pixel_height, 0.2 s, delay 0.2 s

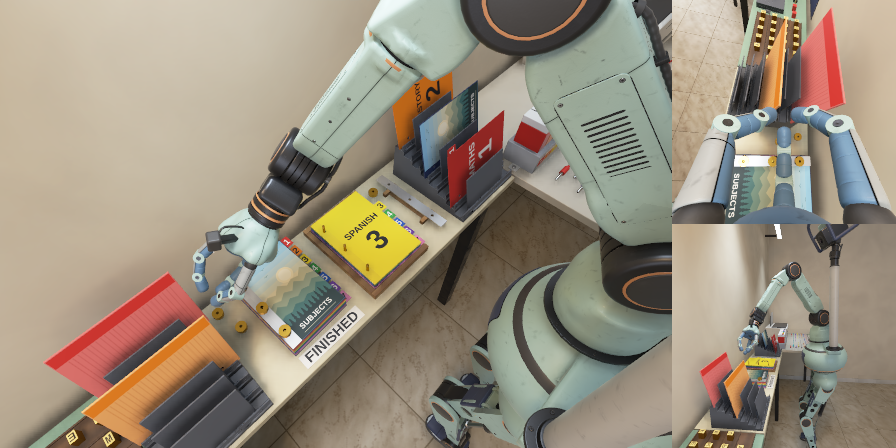R -229 569 275, -62 63 -47, -45 20 87, 19, tips 0 -18 147, 15 9 147, -15 9 147. Base. Camera 803, -5 82 57, 100 6 0

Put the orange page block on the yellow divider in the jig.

R197316202516488499501t500500500i499500500m500500500 B500500500
